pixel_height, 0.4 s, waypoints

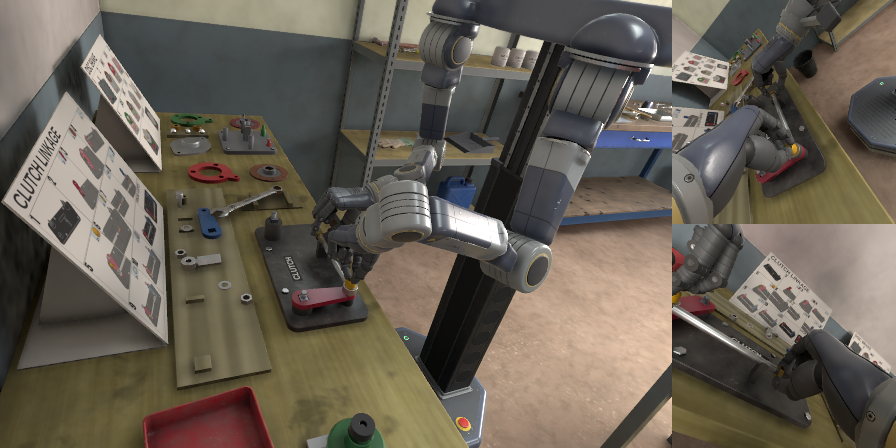R 37 483 760, -52 83 -20, -78 -56 -29, 6, tips 15 31 125, 16 59 126, 7 44 72, -10 40 64, -21 40 58. L 102 456 588, -1 100 2, 35 2 -94, 0, tips 15 -41 123, 24 -55 126, 6 -53 122, -10 -41 60, -22 -41 54. Base. Camera 527, 8 51 85, 99 -15 0

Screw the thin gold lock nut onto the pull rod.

R317232044511500470494t502522492i503480492m500500496r500500496l500500496 L352278063500500499501t501497500i499504499m500497503r500500500l500500500 B500500500
